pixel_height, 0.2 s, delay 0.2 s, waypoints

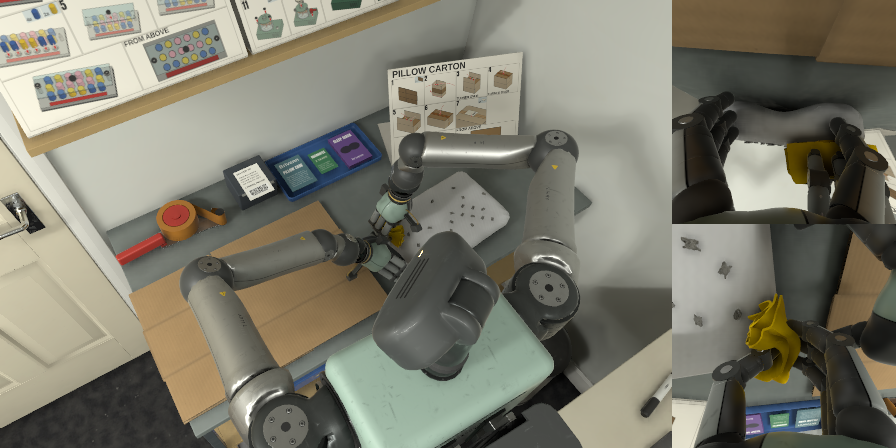R 144 1177 770, -11 99 -2, -80 -10 -59, 10, tips 0 -11 142, 23 10 146, 0 17 147, -23 10 145. L 165 1219 715, 61 71 35, -50 0 87, 110, tips 0 64 144, 23 -63 146, 0 -63 147, -23 -63 146. Camera 1258, 0 83 56, 100 -1 0

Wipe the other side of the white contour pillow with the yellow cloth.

R385230081500500500490t500518491i500489495m500486495r500491496 L394254040500500500501t500501501i500500500m500500499r500500500
